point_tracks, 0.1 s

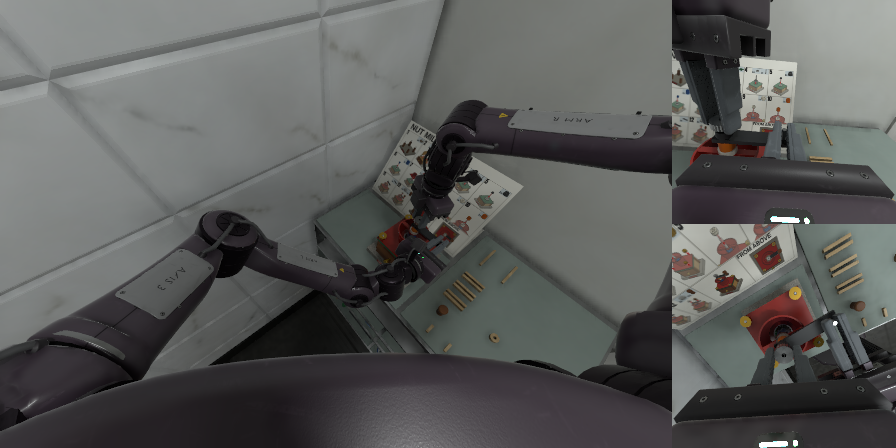R 233 -13 645, 1 57 82, 24 80 -56, 26. L 282 49 623, 78 -39 48, 61 65 -46, 7. Base. Camera 741, 0 -58 -82
0: (433.6, 188.4, 0.547)
1: (415.3, 212.0, 0.658)
2: (422.5, 225.0, 0.632)
10: (412.3, 262.4, 0.566)
11: (444.4, 244.7, 0.617)
12: (436.2, 237.8, 0.629)
base: (0.000, 0.000, 0.000)

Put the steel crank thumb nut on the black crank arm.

0: (434.1, 188.8, 0.549)
1: (418.9, 215.8, 0.653)
2: (419.0, 221.5, 0.641)
10: (412.0, 261.6, 0.565)
11: (443.1, 243.1, 0.618)
12: (437.0, 238.0, 0.627)
